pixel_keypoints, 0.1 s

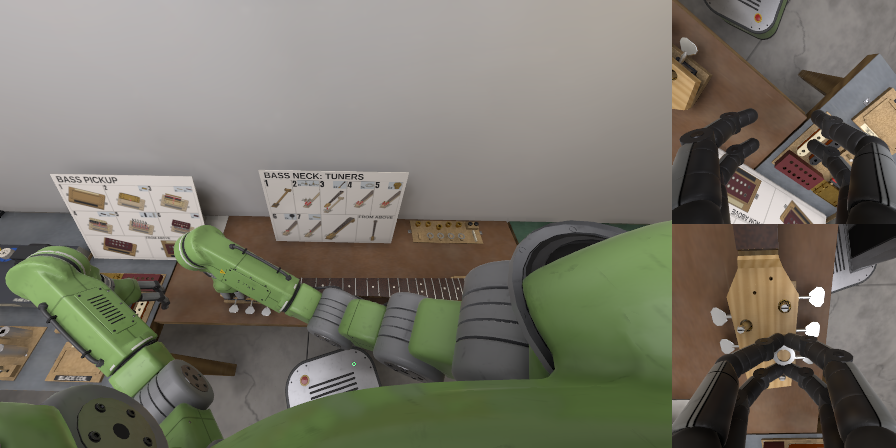R -267 184 700, 1 54 84, -2 84 -54, 0, tips 19 -6 147, 18 7 147, -18 6 147, -18 -8 147. L -492 222 631, 0 54 84, -78 53 -34, 55, tips 19 36 147, 18 -36 147, -18 -36 147, -18 35 147. Base. Head -16 57. Camera 786, 0 -54 -84

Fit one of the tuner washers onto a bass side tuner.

R392573517408591514406602514t500503499i500495498m500496499r500503500 L276605500298638502325613498i500500500m500500500r500500500 B500500500
